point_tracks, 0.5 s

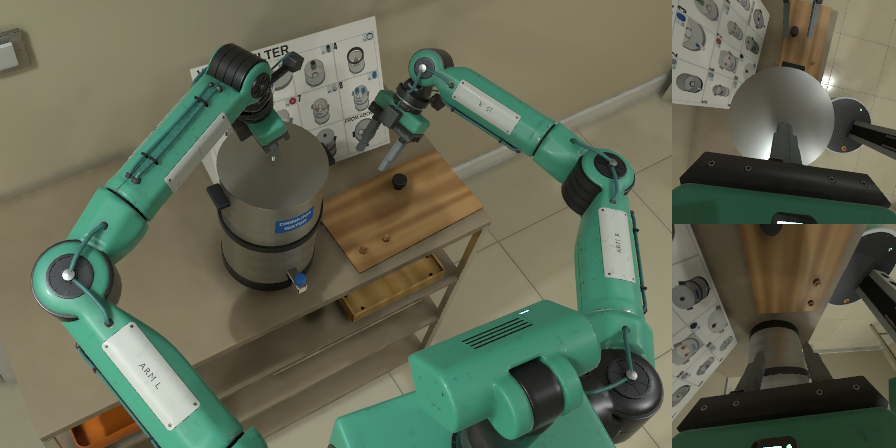R 75 -137 1511, -50 75 42, 69 65 -34, 54. L -111 -135 1285, 14 40 91, 54 74 -41, 0. Base. Camera 1374, 10 -54 -84
0: (404.9, 105.1, 1.460)
1: (359.5, 143.0, 1.524)
2: (385.4, 165.8, 1.499)
10: (252.9, 105.8, 1.176)
11: (272.8, 147.8, 1.281)
12: (266.8, 139.6, 1.289)
base: (0.000, 0.000, 0.000)

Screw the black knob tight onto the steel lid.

0: (408.1, 117.6, 1.509)
1: (374.9, 153.8, 1.597)
2: (403.4, 172.5, 1.577)
10: (213.7, 133.5, 1.159)
11: (257.3, 155.8, 1.262)
12: (250.8, 147.7, 1.270)
